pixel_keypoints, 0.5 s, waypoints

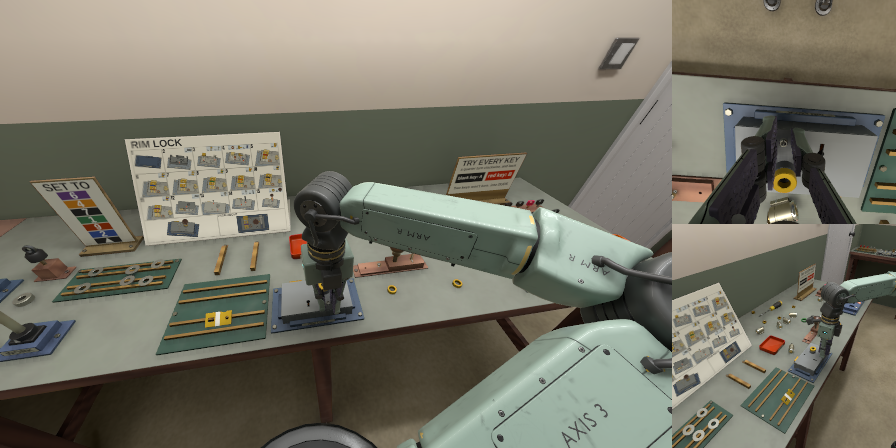R -16 161 501, 0 79 61, -97 14 -18, 14. Base. Camera 490, 0 -79 -61

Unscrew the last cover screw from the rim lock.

R486553506492621477485604533 B500500500
